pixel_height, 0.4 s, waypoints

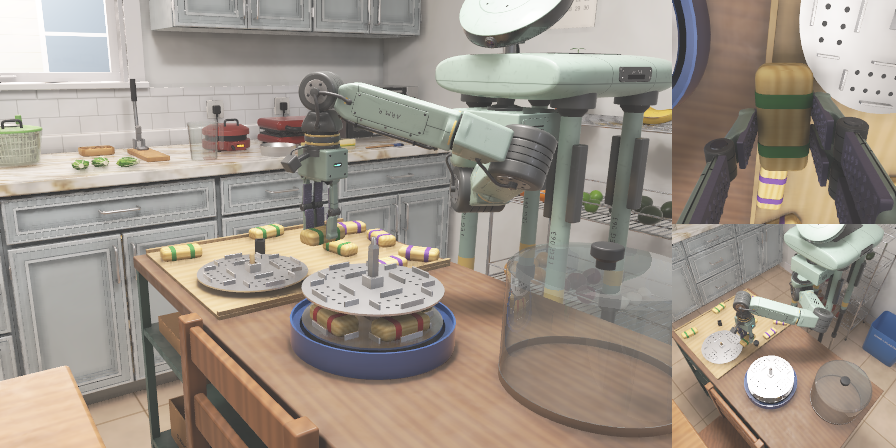R -24 290 1075, 0 100 1, -65 0 76, 39. Base. Camera 417, 0 26 97, 100 0 0

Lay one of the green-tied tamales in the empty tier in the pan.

R336227148499510500495 B499500500
